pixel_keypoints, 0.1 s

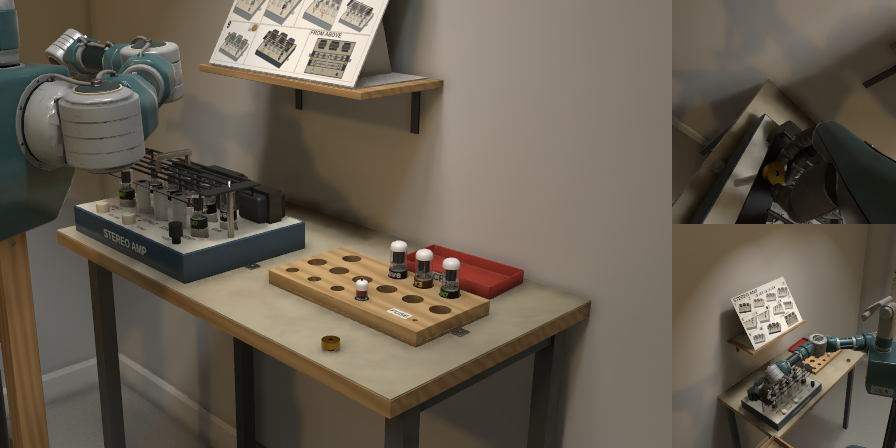R -432 -160 1775, 6 98 21, 75 -18 64, 10, tips 14 34 123, 21 66 125, 5 53 121, -10 43 56, -22 41 51. Base. Camera 1361, 1 -95 -31

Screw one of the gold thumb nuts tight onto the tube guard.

R285296503286384504296382502t501500500i500500499m500500499r500500500l501500500 B500500500
